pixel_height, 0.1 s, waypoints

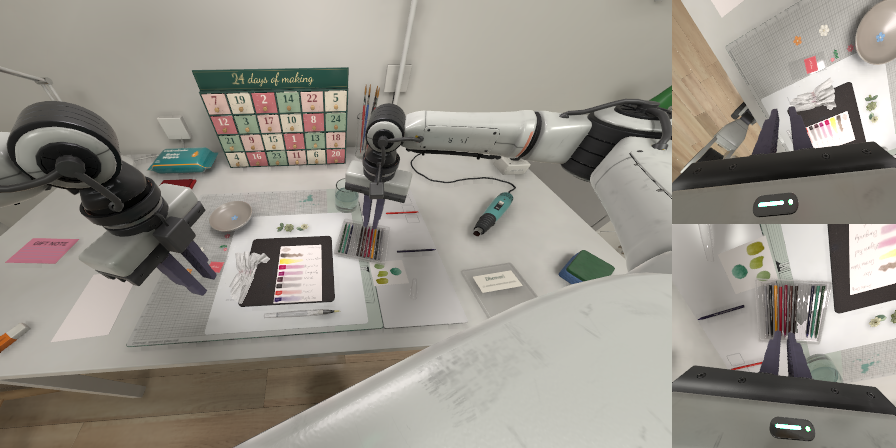R 91 435 388, 3 100 8, -94 0 35, 12. L -236 364 186, 0 100 0, 23 0 97, 20. Base. Head -22 49. Camera 482, 0 75 66, 100 0 0

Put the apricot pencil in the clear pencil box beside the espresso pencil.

R381217044498528501503 L202279118500499500500 B500500500 E501498
